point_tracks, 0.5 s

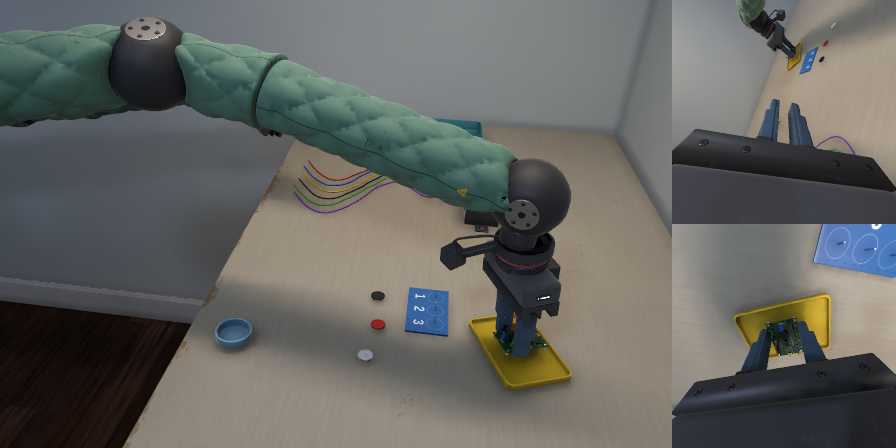R 232 146 796, 6 85 53, -21 -50 84, 39. L -42 -160 1046, 66 59 -46, -44 81 39, 14. Camera 569, 1 -85 -52
0: (520.6, 259.8, 0.732)
1: (522.2, 349.4, 0.771)
2: (501.6, 319.9, 0.820)
10: (268.2, 96.2, 1.101)
11: (306.4, 139.0, 1.053)
12: (314.9, 121.7, 1.039)

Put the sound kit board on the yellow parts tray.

0: (519.9, 267.6, 0.737)
1: (519.3, 353.1, 0.781)
2: (502.5, 328.2, 0.822)
10: (268.2, 96.1, 1.101)
11: (306.4, 138.9, 1.053)
12: (314.9, 121.6, 1.039)
